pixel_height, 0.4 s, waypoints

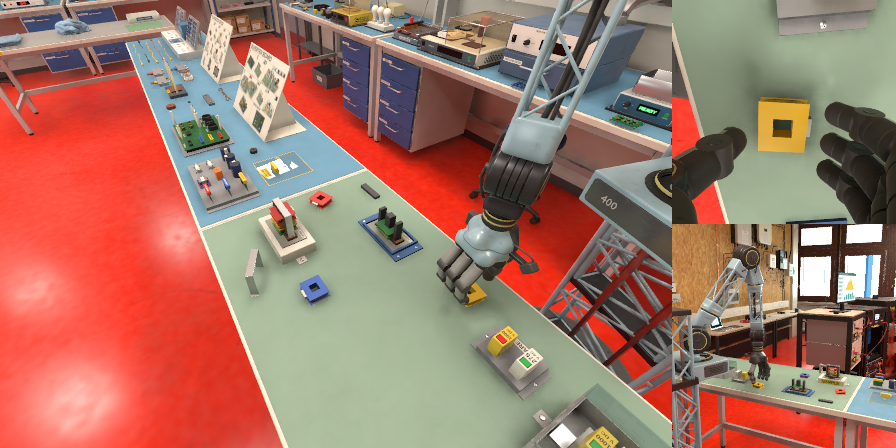R 286 598 451, -1 100 0, -92 -1 -38, 67, tips 0 -47 176, 30 44 178, 0 44 178, -30 44 178. Base. Camera 653, -2 68 73, 100 3 0

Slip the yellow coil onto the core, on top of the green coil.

R469284036500500500501t500500500i500500500m500500500r500500500 B500500500
